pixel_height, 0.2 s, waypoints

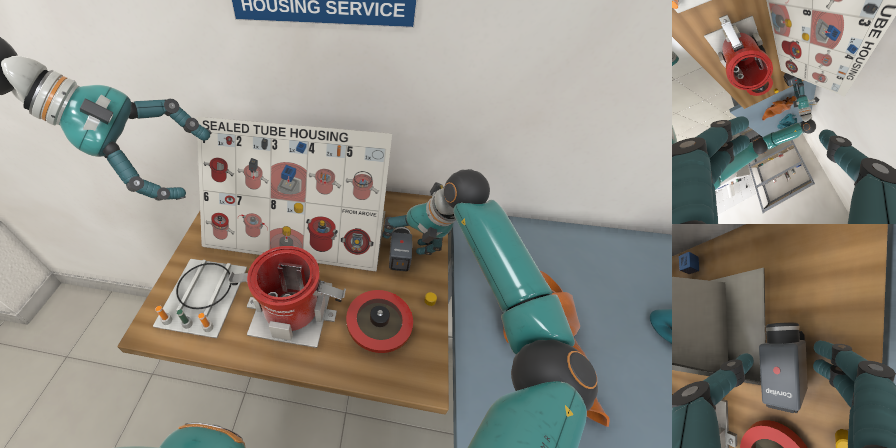R 136 646 541, -30 90 31, 93 35 -14, 66, tips 0 -43 146, 12 41 147, -12 41 147. L -222 331 429, 75 66 7, 33 -46 82, 77, tips 0 48 146, 12 -46 147, -12 -46 147. Base. Camera 702, -2 74 68, 100 3 0

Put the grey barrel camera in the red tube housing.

R403242045500500500501t500500500i500500500m500500500 L185161371500500500501t500501499i500500500m500500500 B500500500
